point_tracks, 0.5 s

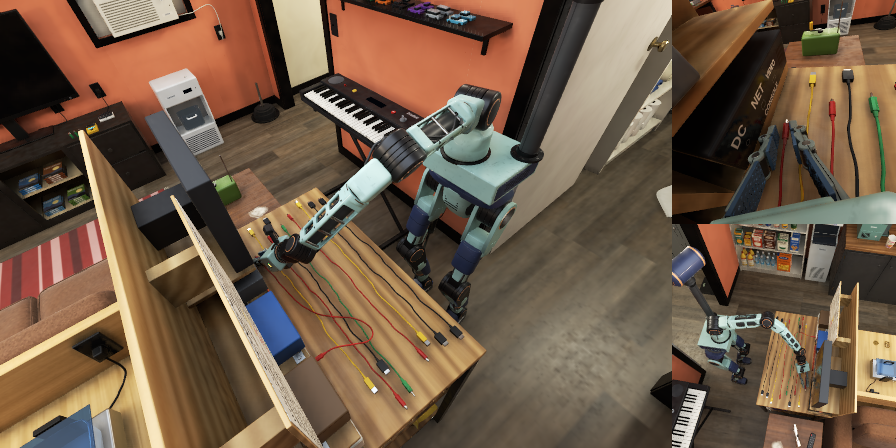R -255 114 1091, -57 17 80, 53 -67 52, 21. Base. Camera 889, -11 -66 -74
0: (274.3, 253.6, 0.995)
1: (255.2, 261.4, 1.081)
2: (263.0, 252.6, 1.102)
base: (0.000, 0.000, 0.000)

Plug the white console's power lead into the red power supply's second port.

0: (274.6, 254.6, 0.999)
1: (257.6, 260.0, 1.090)
2: (261.5, 255.7, 1.100)
